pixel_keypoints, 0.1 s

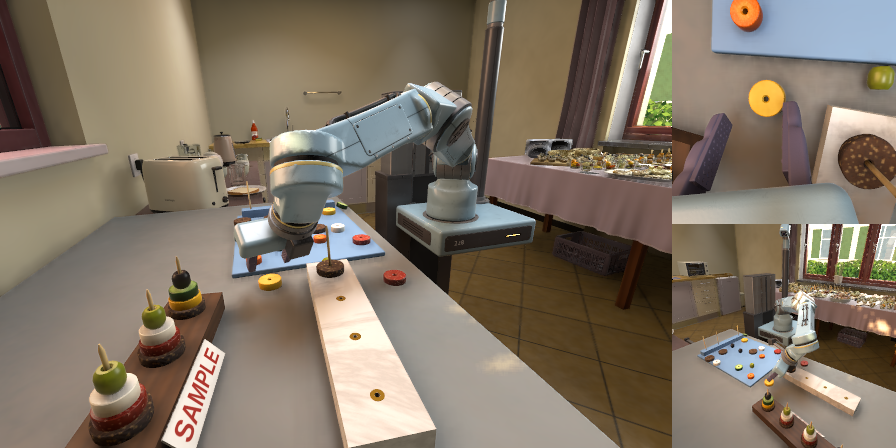R -87 52 517, -27 61 74, 86 -20 47, 47. Camera 269, -4 -95 -32

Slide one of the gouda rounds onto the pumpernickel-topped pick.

R457488517427562519465549514
